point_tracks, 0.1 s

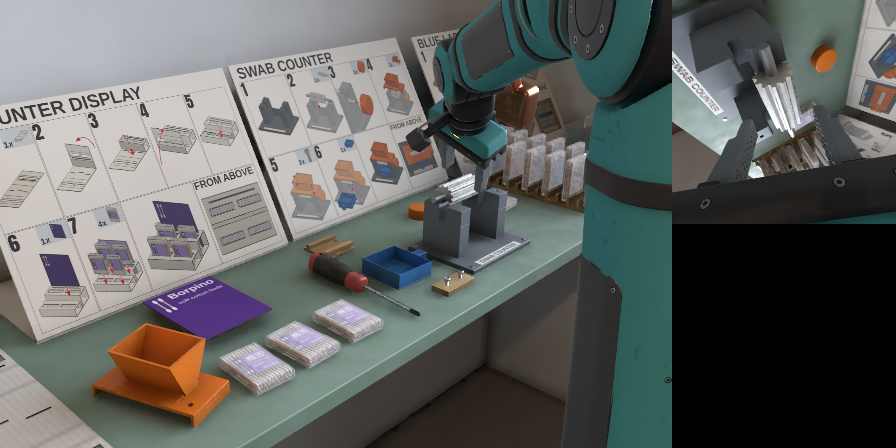R 199 -81 1167, 10 56 83, -68 -57 47, 56. Camera 500, 0 -92 -39
0: (466.5, 118.7, 1.068)
1: (482.1, 183.9, 1.149)
2: (444.8, 157.5, 1.185)

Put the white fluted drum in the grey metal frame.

0: (461.0, 132.4, 1.081)
1: (476.9, 195.9, 1.163)
2: (440.1, 169.5, 1.198)
